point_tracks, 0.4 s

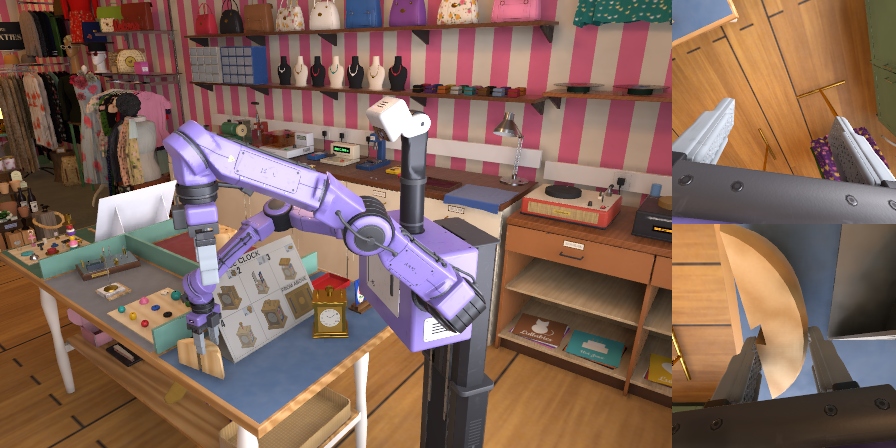R -385 363 1474, 2 94 35, 49 -31 82, 47. L -230 73 874, 2 94 35, 33 32 -89, 94. Base. Camera 934, -2 -94 -35
0: (202.1, 308.8, 1.433)
1: (198.7, 349.7, 1.447)
2: (214.3, 338.3, 1.502)
10: (197.9, 199.9, 0.833)
11: (209.2, 277.6, 0.824)
12: (202.7, 252.3, 0.925)
base: (0.000, 0.000, 0.000)

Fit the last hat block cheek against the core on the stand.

0: (200.2, 277.0, 1.399)
1: (198.2, 318.4, 1.417)
2: (211.4, 309.3, 1.464)
10: (198.4, 199.7, 0.832)
11: (209.7, 277.4, 0.824)
12: (203.1, 252.1, 0.925)
